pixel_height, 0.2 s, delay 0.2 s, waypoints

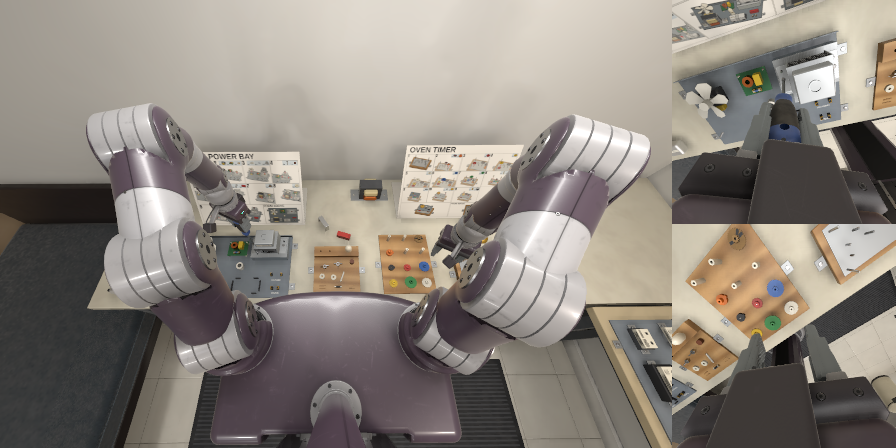R 327 699 280, 0 100 0, 89 0 -46, 52. L -303 699 385, 0 100 -1, 90 -1 -44, 32. Base. Camera 907, 0 87 48, 100 0 0

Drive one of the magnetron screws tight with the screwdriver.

R444255209 L240224210501501500468 B500500500
